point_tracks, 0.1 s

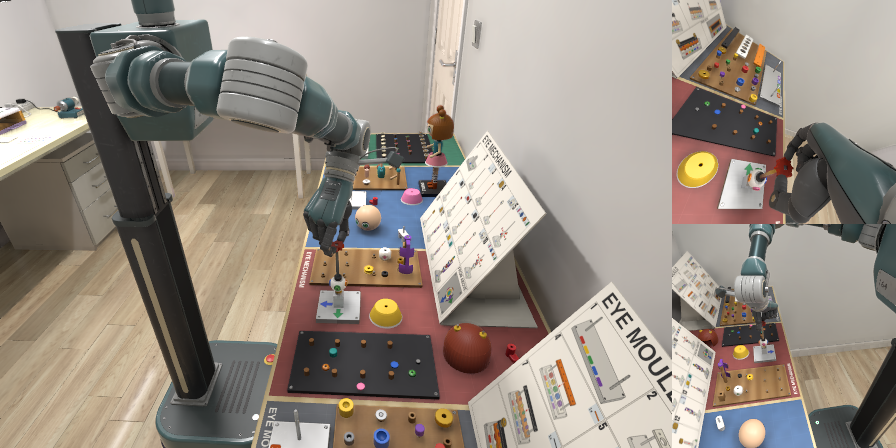R 0 50 820, 3 85 52, -43 48 -76, 12, tips 17 28 106, 18 65 108, 6 45 63, -10 43 56, -22 42 51. Base. Camera 615, -4 -85 -52
0: (332.8, 194.1, 0.758)
1: (338.4, 244.1, 0.832)
2: (331.4, 252.6, 0.808)
3: (0.017, 0.028, 0.106)
4: (0.018, 0.065, 0.108)
5: (0.006, 0.045, 0.063)
6: (-0.010, 0.043, 0.056)
7: (-0.022, 0.042, 0.051)
base: (0.000, 0.000, 0.000)

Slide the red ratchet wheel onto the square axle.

0: (328.9, 199.2, 0.767)
1: (337.3, 250.5, 0.833)
2: (332.9, 255.9, 0.818)
3: (0.017, 0.032, 0.104)
4: (0.019, 0.059, 0.106)
6: (-0.010, 0.042, 0.057)
